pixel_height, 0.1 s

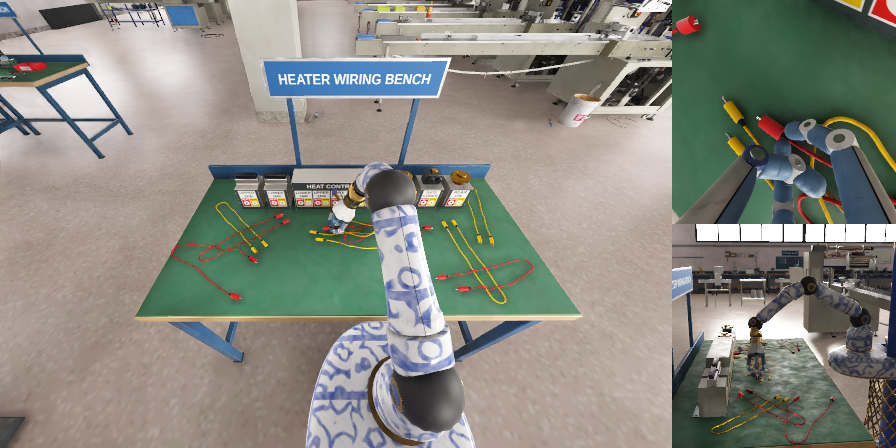R -18 697 596, -46 89 0, 89 46 1, 18, tips 0 28 102, 12 3 144, -9 4 144. Base. Head 0 49. Camera 711, 0 75 66, 100 0 0

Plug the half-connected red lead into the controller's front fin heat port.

R330227006500500500517t500500500i508513505m497514504 B500500500
